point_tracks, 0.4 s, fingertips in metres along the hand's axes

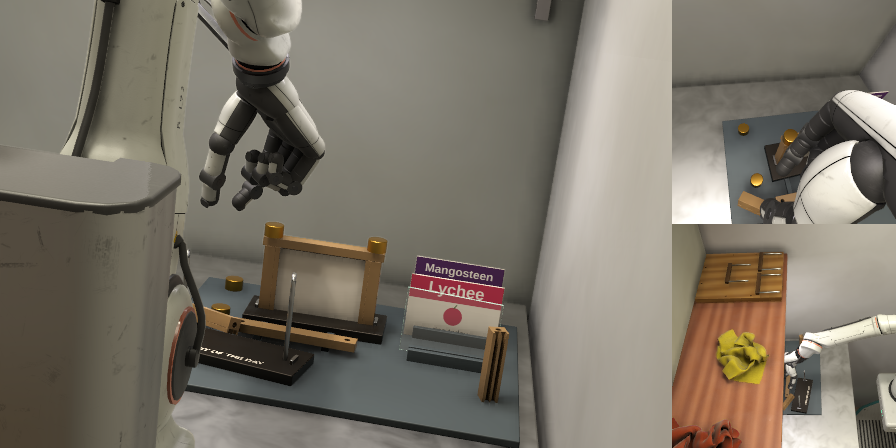R -136 -37 1426, -47 82 32, 63 6 77, 17, tips 22 39 176, 22 92 178, 9 62 105, -15 57 94, -30 56 84. Base. Camera 563, 12 -96 -27
0: (270.6, 113.1, 1.388)
1: (217.8, 192.4, 1.412)
2: (238.3, 194.9, 1.441)
3 thumb: (0.022, 0.039, 0.176)
4 index: (0.022, 0.092, 0.178)
5 middle: (0.009, 0.062, 0.105)
6 ring: (-0.015, 0.057, 0.094)
7 little: (-0.030, 0.056, 0.084)
base: (0.000, 0.000, 0.000)

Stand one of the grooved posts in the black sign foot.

0: (266.7, 151.8, 1.401)
1: (214.3, 229.7, 1.425)
2: (234.9, 231.4, 1.454)
4 index: (0.021, 0.093, 0.178)
7 little: (-0.030, 0.056, 0.085)
